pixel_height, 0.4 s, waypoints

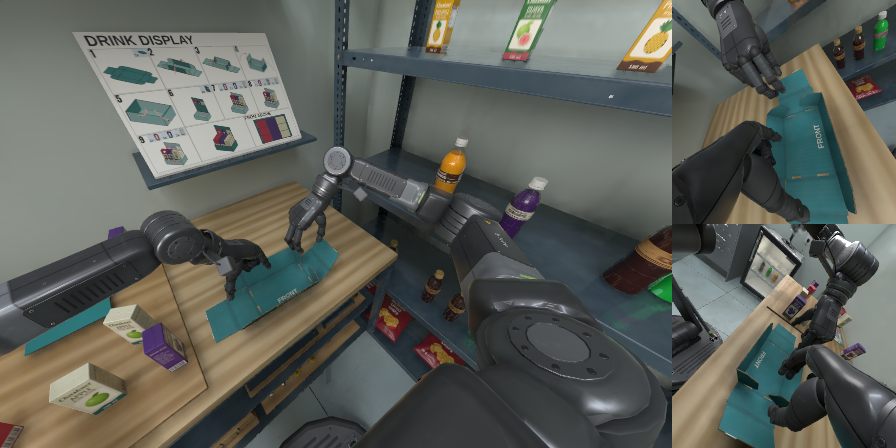R -65 433 418, -2 100 -2, -79 -3 -61, 46, tips 15 17 124, 23 77 125, 6 79 125, -10 40 66, -21 39 60. L -201 465 324, -3 99 -10, -53 -10 -84, 70, tips 16 12 123, 16 -104 124, 6 -43 75, -10 -40 66, -22 -40 59. Base. Head -34 40. Camera 549, 1 66 75, 100 -2 0

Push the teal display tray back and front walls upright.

R303246110501500498481t501508499i500494499m500495499r500500498l500500499 L253275090490441506501t500500500i500498499m500500501r500500500l500500501 B500500500
